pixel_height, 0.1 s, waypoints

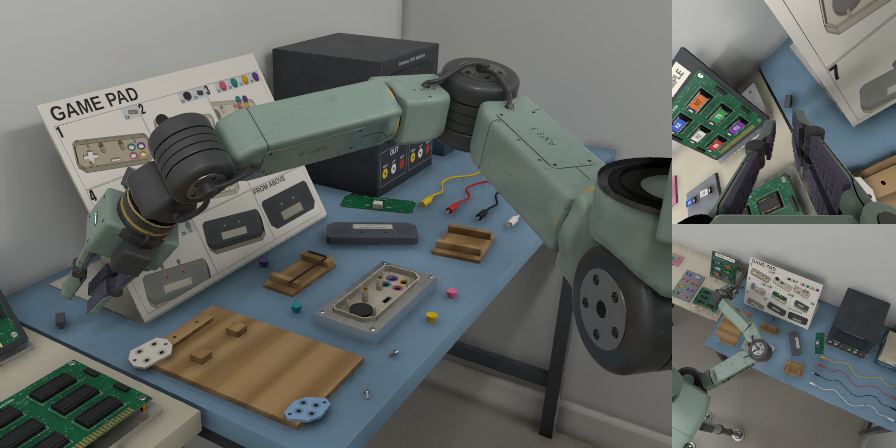R -294 410 730, -62 75 25, 77 50 40, 19. Base. Camera 487, 0 41 91, 100 0 0

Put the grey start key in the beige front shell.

R080288075499500494500 B500500500
